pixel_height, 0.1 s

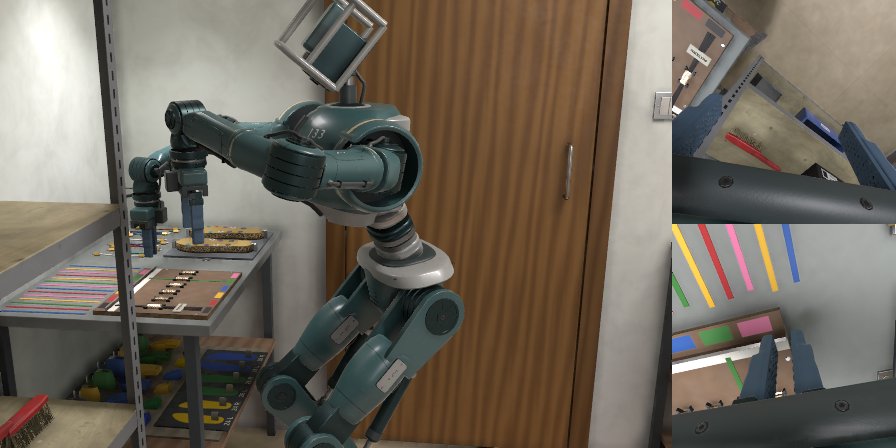R -470 526 1717, 0 100 0, 14 0 99, 15. L -270 351 1288, 0 100 0, 34 0 -94, 110. Base. Camera 582, 0 26 97, 100 0 0

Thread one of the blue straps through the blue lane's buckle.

R135251048 L192228231 B500500500
